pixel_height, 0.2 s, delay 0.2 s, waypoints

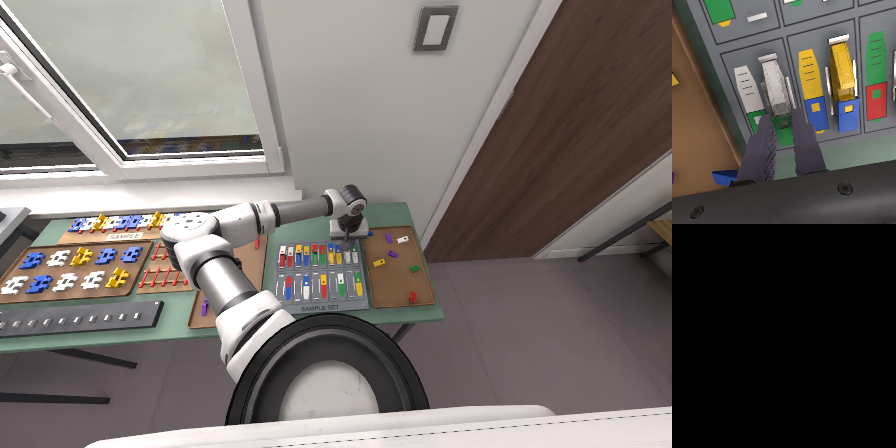R 38 684 429, -1 100 0, -100 -1 -6, 16. Base. Camera 719, 0 79 61, 100 0 0

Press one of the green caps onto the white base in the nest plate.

R346248015501500500484 B499500500
